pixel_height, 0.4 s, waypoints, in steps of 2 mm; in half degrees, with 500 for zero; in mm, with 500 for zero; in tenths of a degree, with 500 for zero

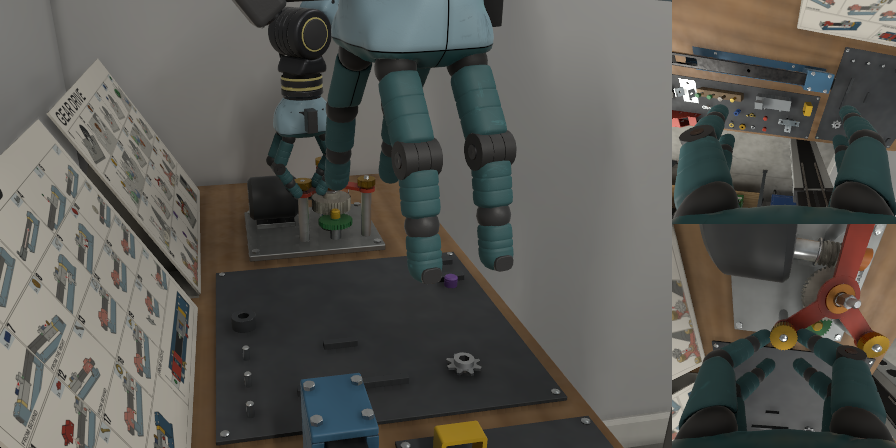R -51 327 922, 0 100 0, 95 0 30, 24, tips 18 -20 131, 19 20 131, -19 18 131, -19 -18 130. L 36 130 337, 0 100 0, -31 0 95, 112, tips 19 66 131, 19 -66 131, -19 -66 131, -19 66 131. Base. Camera 1286, -1 39 92, 100 2 0

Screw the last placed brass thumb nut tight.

R296183480500586500483t500512496i500482494m500486495r500514495 L404200578 B500500500
